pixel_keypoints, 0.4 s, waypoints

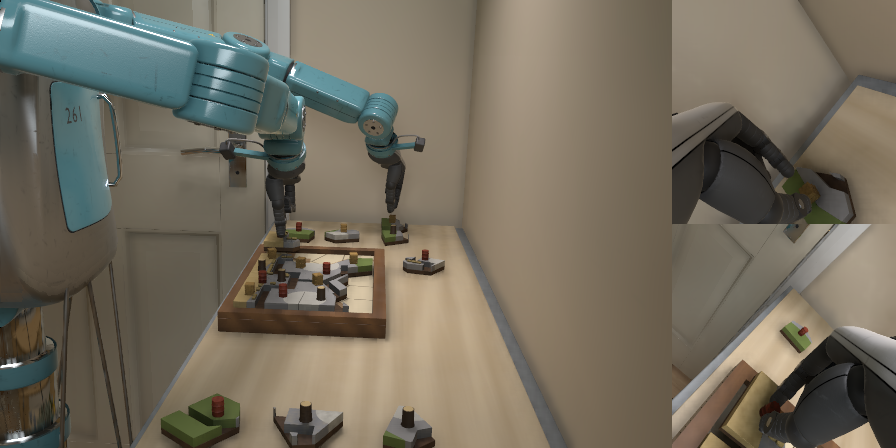R -93 5 1177, -1 97 23, 5 -23 97, 2, tips 15 33 125, 16 57 126, 7 43 70. L 121 -42 1460, -2 97 24, -28 22 -93, 10, tips 15 -29 125, 16 -65 125, 6 -44 74. Base. Camera 377, 2 -97 -24

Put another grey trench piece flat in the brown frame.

R445408499445512502446508497t500504500i501496499m500500501 L558402503554486506556483500t500491500i500507500m500500499 B500500500
